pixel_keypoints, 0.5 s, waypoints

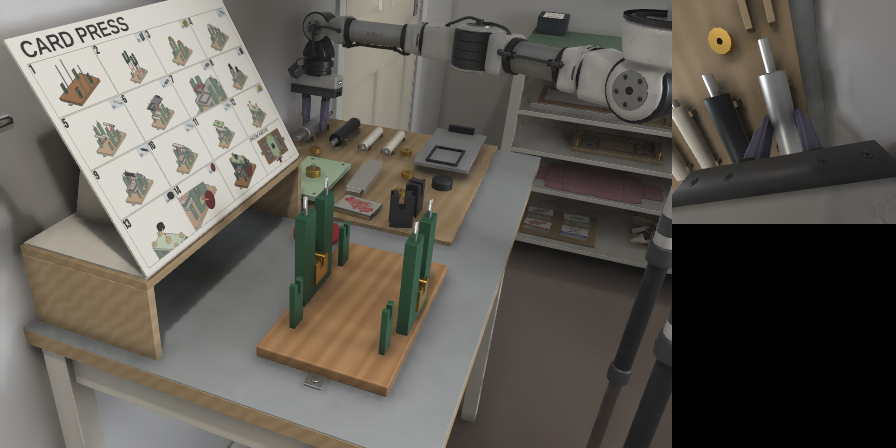R -51 -235 1492, -8 92 38, -93 -21 31, 32. Base. Camera 550, 4 -87 -48

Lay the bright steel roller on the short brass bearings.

R492245430494329432480324434 B500500500
